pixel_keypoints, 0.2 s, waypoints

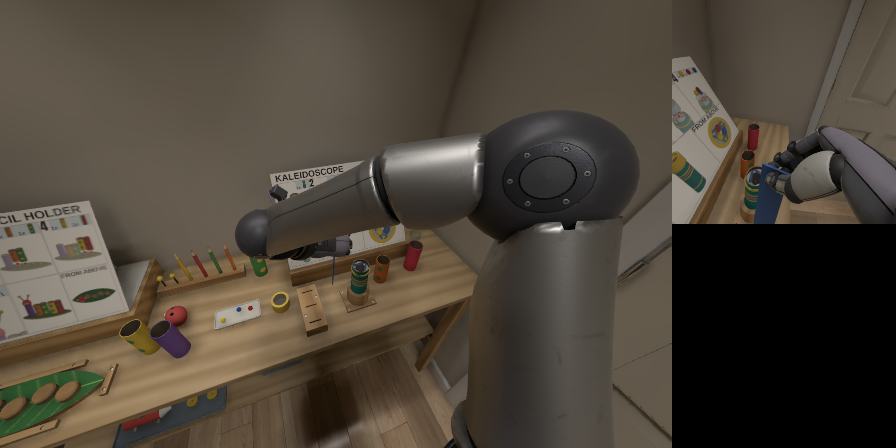R -1 42 487, 4 23 97, 100 0 -4, 0, tips 13 32 104, 19 43 105, 4 43 105, -9 36 47. Base. Head -19 39. Camera 639, 0 -77 -63

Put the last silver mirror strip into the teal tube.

R526494528505516511516512524t501510497i499496498m500496498r500500500 B500499500
